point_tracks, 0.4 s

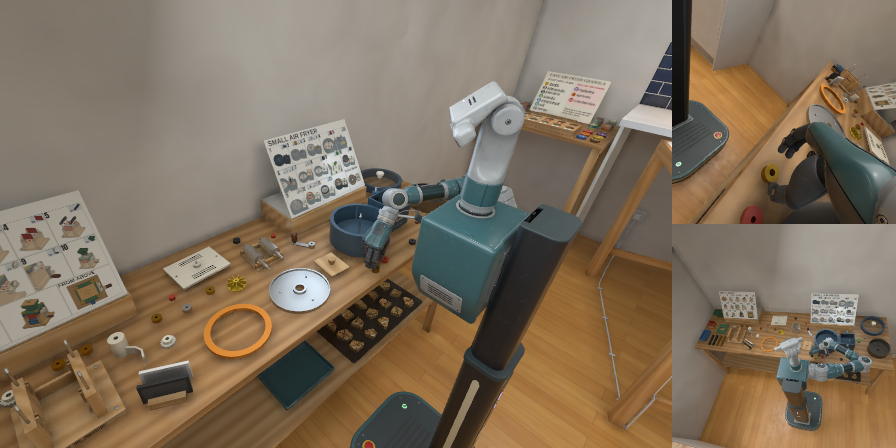R 138 128 1209, -6 83 56, -57 43 -70, 44, tips 15 17 124, 24 76 125, 7 76 125, -10 40 66, -21 39 60. Base. Camera 815, 5 -83 -55
0: (379.9, 231.8, 1.142)
1: (380.0, 255.8, 1.231)
2: (370.8, 265.3, 1.187)
3: (0.015, 0.017, 0.124)
4: (0.024, 0.076, 0.125)
5: (0.007, 0.076, 0.125)
6: (-0.010, 0.040, 0.066)
7: (-0.021, 0.039, 0.060)
base: (0.000, 0.000, 0.000)

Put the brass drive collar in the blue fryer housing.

0: (379.7, 234.6, 1.152)
1: (379.8, 258.2, 1.242)
2: (370.6, 267.7, 1.197)
6: (-0.010, 0.040, 0.067)
